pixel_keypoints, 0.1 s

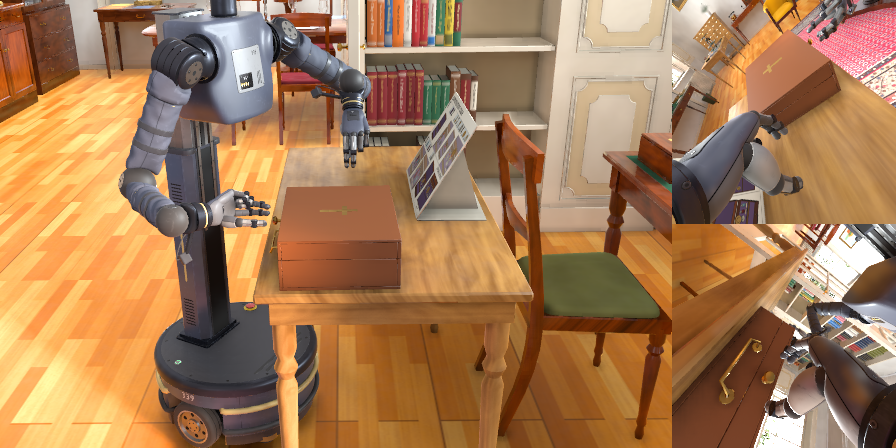R -175 -18 1680, 100 8 4, -1 -39 92, 70, tips 15 4 124, 24 89 126, 6 89 125, -10 40 66, -21 39 59. L 37 -185 1971, 1 92 39, -5 -39 92, 70, tips 15 -4 124, 24 -89 126, 6 -89 125, -10 -40 66, -21 -39 59. Base. Camera 742, -2 -92 -39

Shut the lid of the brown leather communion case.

R371477498419495500422476497t500500500i500500500m500499500r500500500l500500500 L512337500t500500500i500500500m500500500r500500500l500500500 B500500500
